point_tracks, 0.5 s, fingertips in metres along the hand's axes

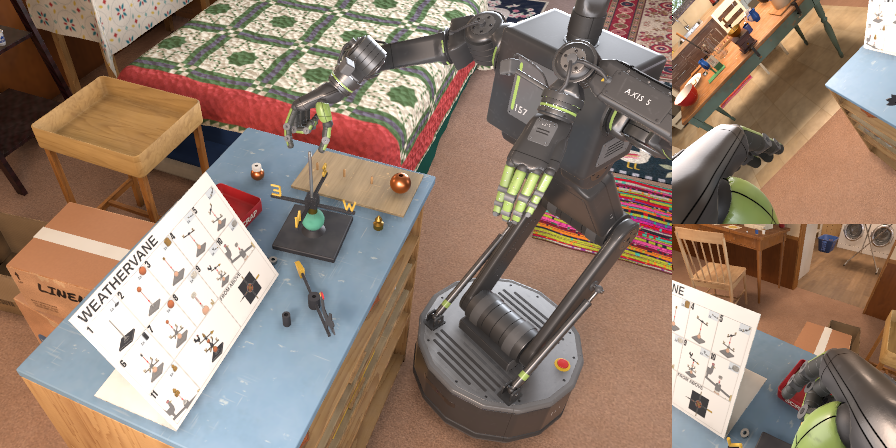R -64 -170 1289, -11 96 25, -97 -16 17, 35, tips 15 12 125, 15 81 125, 6 44 74, -10 40 66, -21 39 59. L 305 -54 1023, 1 72 69, 59 -56 58, 96, tips 15 12 123, 21 -106 124, 4 -106 125, -13 -107 122, -28 -104 102. Base. Camera 1059, -1 -72 -69
0: (310.9, 86.2, 1.259)
1: (317.7, 145.2, 1.284)
2: (292.8, 141.8, 1.294)
3 thumb: (0.015, 0.012, 0.125)
4 index: (0.015, 0.081, 0.125)
5 middle: (0.006, 0.044, 0.074)
6 ring: (-0.010, 0.040, 0.066)
7 little: (-0.021, 0.039, 0.059)
10: (530.3, 132.4, 0.940)
11: (528.9, 173.5, 1.056)
12: (500.2, 209.8, 0.989)
13 thumb: (0.015, 0.012, 0.123)
14 index: (0.021, -0.106, 0.124)
15 middle: (0.004, -0.106, 0.125)
16 ring: (-0.013, -0.107, 0.122)
17 little: (-0.028, -0.104, 0.102)
base: (0.000, 0.000, 0.000)

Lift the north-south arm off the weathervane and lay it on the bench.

0: (317.3, 99.8, 1.325)
1: (322.2, 155.9, 1.349)
2: (298.9, 151.6, 1.362)
3 thumb: (0.015, 0.012, 0.124)
5 middle: (0.007, 0.044, 0.074)
10: (530.2, 132.5, 0.940)
11: (528.8, 173.6, 1.056)
12: (500.1, 209.9, 0.989)
